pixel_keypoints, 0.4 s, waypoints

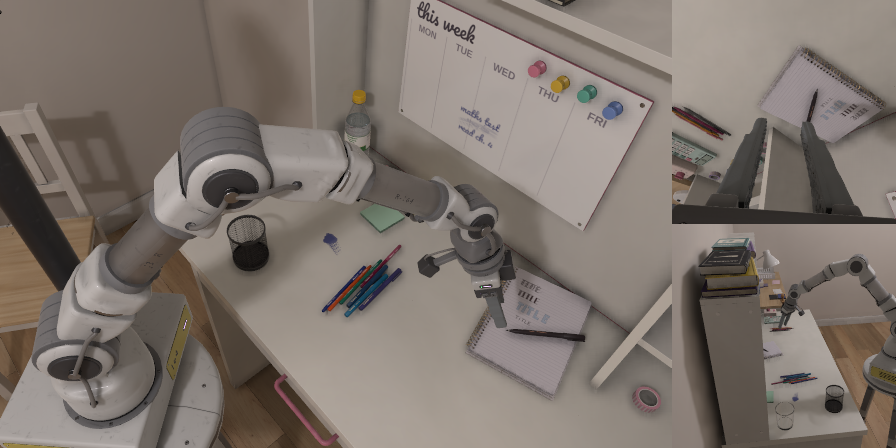R 271 142 880, 38 64 67, 11 -75 66, 36. Camera 945, 0 -66 -75

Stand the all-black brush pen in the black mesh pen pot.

R669587659689657642686619636
